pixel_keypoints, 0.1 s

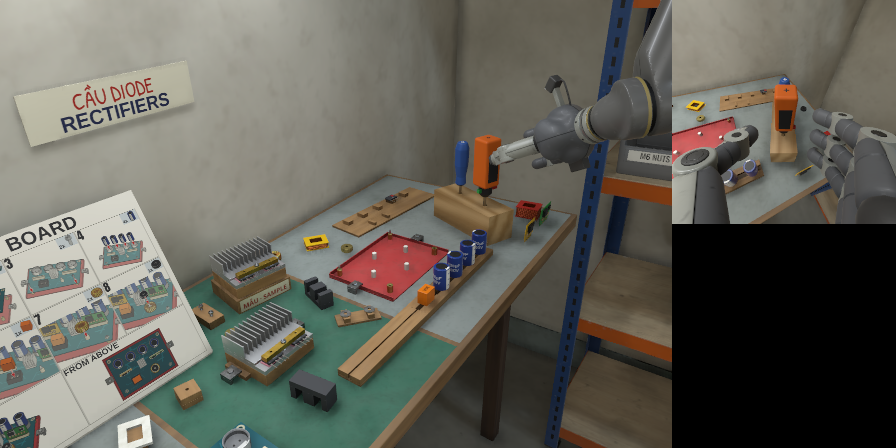R 357 -139 1016, -32 11 94, 91 -25 34, 70, tips 0 -47 176, 30 46 178, 0 46 178, -30 46 178. Base. Camera 570, -7 -89 -44

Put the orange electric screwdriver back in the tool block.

R732362484666398484705384486t500499500i500500500m500500500r500500500
